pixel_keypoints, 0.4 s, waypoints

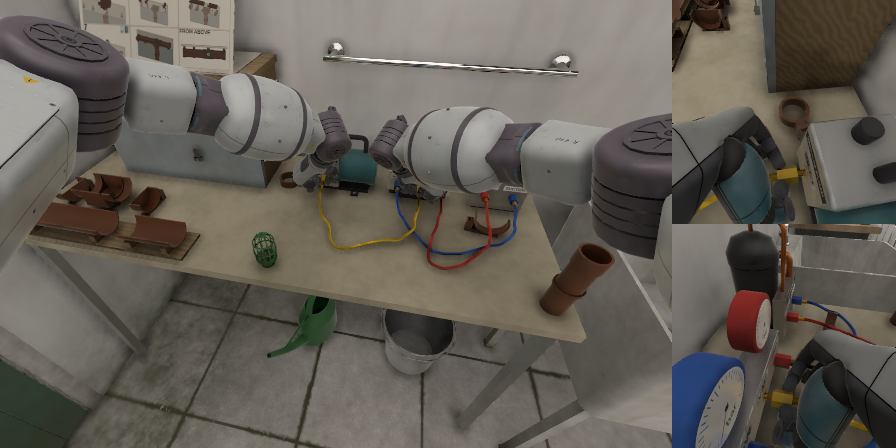R 235 -81 888, -2 33 95, 94 32 -9, 5, tips 22 39 133, 28 72 134, 9 56 78. L -36 -116 929, 39 31 87, 91 -24 -32, 5, tips 21 -39 133, 27 -72 133, 9 -56 79. Base. Head 16 43. Camera 593, 0 -73 -69

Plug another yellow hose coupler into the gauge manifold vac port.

R594425501578454500584456501t505517493i502486493m500501498 L468411501490438503484441499t507474487i505522486m500501500 B500500500
